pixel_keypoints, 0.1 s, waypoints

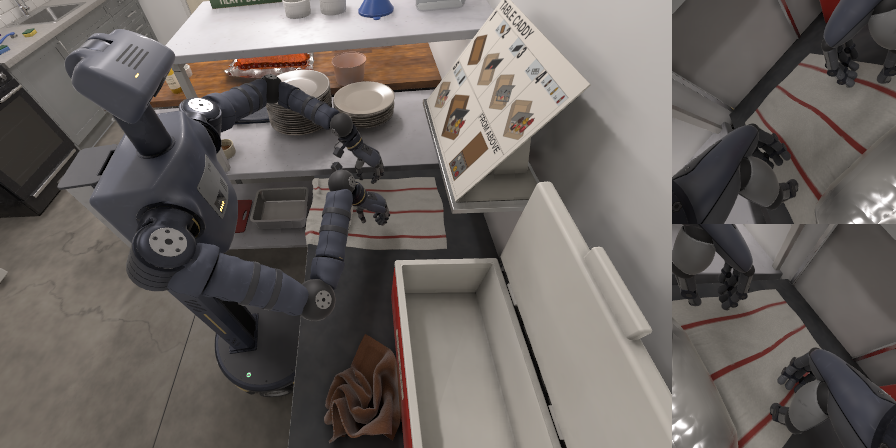R 111 -20 1007, 1 64 77, 95 -25 20, 27, tips 15 26 124, 21 68 125, 4 68 125, -12 69 121, -27 71 110. L 114 -165 1123, 0 60 80, -96 -22 17, 28, tips 15 -25 124, 21 -68 125, 4 -68 125, -13 -69 121, -27 -71 109. Base. Camera 848, -9 -62 -78

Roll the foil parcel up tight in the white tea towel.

R533448485523491487539484487t500497500i500503500m500503500r500503500l500503500 L530386493521424494537428491t500503500i500498500m500497500r500498500l500498500 B500500500
